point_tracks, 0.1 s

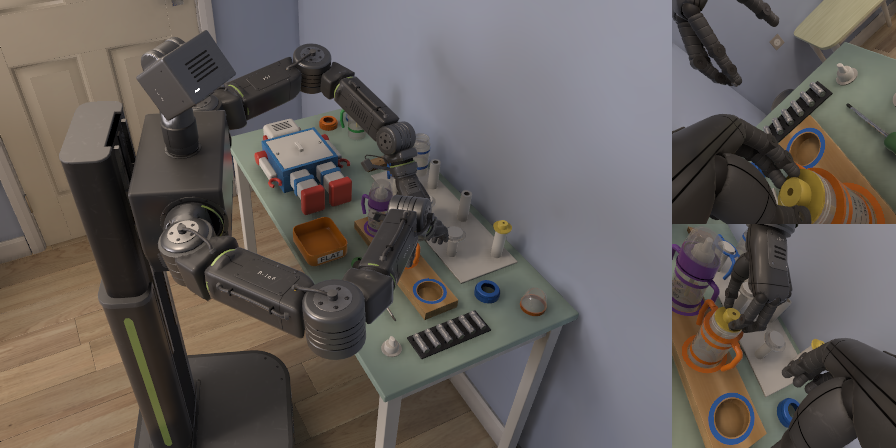R 179 54 1349, 0 74 67, 57 -55 61, 80, tips 13 -7 104, 18 85 105, 3 85 105, -11 86 102, -24 84 88. L 166 -3 1498, 0 74 67, -43 -61 67, 22, tips 12 -20 105, 20 -54 106, 5 -55 105, -9 -36 47, -18 -35 43. Base. Camera 1147, 0 -74 -67
0: (424.8, 205.6, 1.269)
1: (407.6, 262.6, 1.319)
2: (430.5, 235.2, 1.380)
3: (0.013, -0.007, 0.104)
4: (0.018, 0.085, 0.105)
5: (0.003, 0.085, 0.105)
6: (-0.011, 0.086, 0.102)
7: (-0.024, 0.084, 0.088)
10: (410.0, 182.0, 1.417)
11: (401.2, 216.5, 1.512)
12: (410.4, 227.4, 1.483)
13: (0.012, -0.020, 0.105)
14: (0.020, -0.054, 0.106)
15: (0.005, -0.055, 0.105)
16: (-0.009, -0.036, 0.047)
17: (-0.018, -0.035, 0.043)
base: (0.000, 0.000, 0.000)

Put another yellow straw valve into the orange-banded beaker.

0: (424.9, 205.6, 1.269)
1: (407.6, 262.5, 1.319)
2: (430.6, 235.2, 1.380)
4: (0.018, 0.085, 0.106)
7: (-0.023, 0.085, 0.088)
10: (410.2, 175.5, 1.402)
11: (400.0, 208.8, 1.502)
12: (411.9, 223.6, 1.464)
13: (0.013, -0.013, 0.105)
14: (0.020, -0.064, 0.106)
15: (0.005, -0.063, 0.105)
16: (-0.009, -0.035, 0.050)
17: (-0.018, -0.034, 0.046)
